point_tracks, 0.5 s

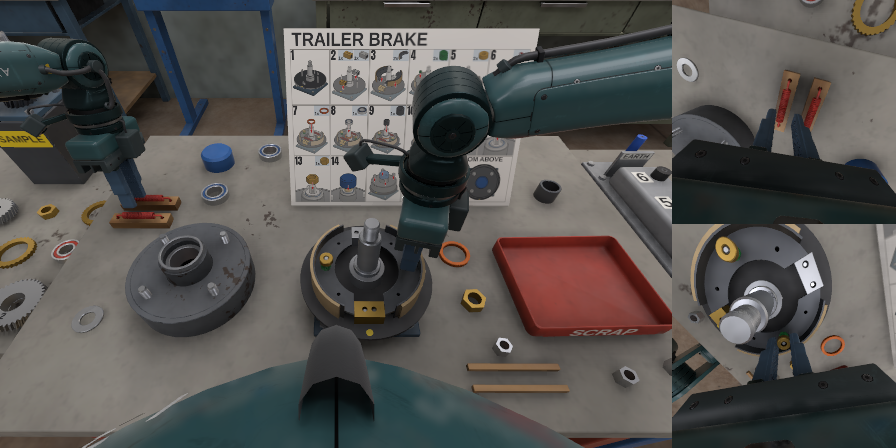R 100 41 441, 1 66 75, 26 -72 64, 18. L -353 -49 566, 1 80 60, 1 -60 80, 23. Base. Camera 452, 0 -66 -75
0: (427.4, 187.3, 0.352)
1: (407.6, 264.8, 0.429)
2: (410.8, 243.0, 0.453)
10: (101.2, 127.4, 0.494)
11: (137.8, 188.3, 0.584)
12: (125.3, 201.6, 0.549)
base: (0.000, 0.000, 0.000)

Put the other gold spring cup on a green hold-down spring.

0: (427.1, 188.5, 0.353)
1: (406.7, 270.2, 0.426)
2: (411.2, 239.7, 0.459)
10: (101.3, 127.4, 0.494)
11: (137.9, 188.3, 0.583)
12: (125.4, 201.6, 0.549)
